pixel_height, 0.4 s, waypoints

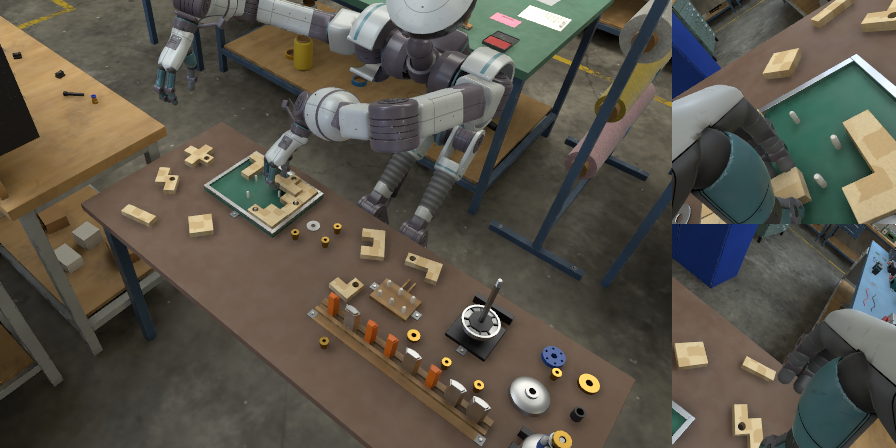R -388 925 1346, 0 100 0, -51 0 -86, 60, tips 21 18 153, 30 98 155, 6 98 155. L -113 1193 1291, -5 100 3, 61 0 80, 28, tips 22 -31 153, 29 -79 155, 5 -81 154. Base. Camera 1243, 4 73 68, 100 -6 0

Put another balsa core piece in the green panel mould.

R181090318500500500501t500500500i500499500m500500500 L278179040499501500485t502479495i500514495m500506498 B500500500
